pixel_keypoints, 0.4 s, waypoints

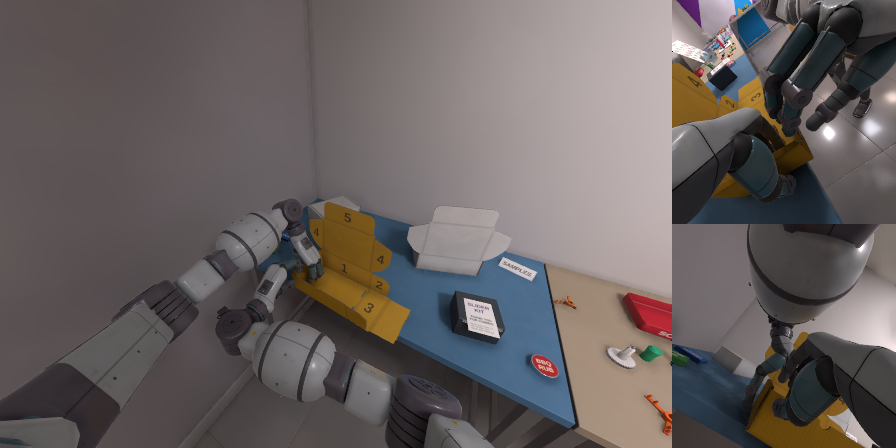R -147 176 792, 40 10 91, 28 -96 -1, 28, tips 21 34 153, 30 82 154, 6 82 154. L -118 190 884, -14 78 61, -81 -44 38, 29, tips 22 -34 153, 30 -83 154, 6 -83 155. Base. Head 15 33. Camera 1547, 0 -84 -54

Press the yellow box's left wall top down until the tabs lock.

R435582511455585510459565510t500500500i500500500m500500500 L471540500464569497472578503t500493501i500504501m500500499 B500500500
